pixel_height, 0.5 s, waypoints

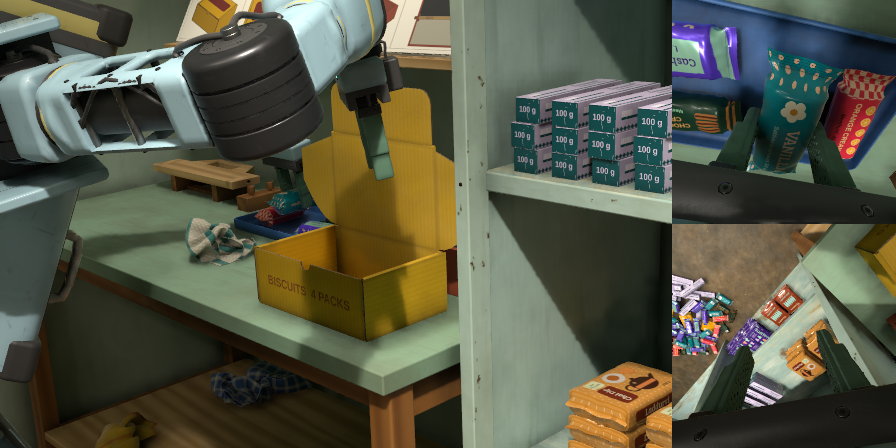R 35 237 1119, 17 99 0, -9 2 100, 60. L -102 458 1871, 15 98 11, -62 0 78, 44. Base. Camera 521, -2 26 96, 100 6 0

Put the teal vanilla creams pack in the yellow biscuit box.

R378161284 L240189122499496500496 B500500500
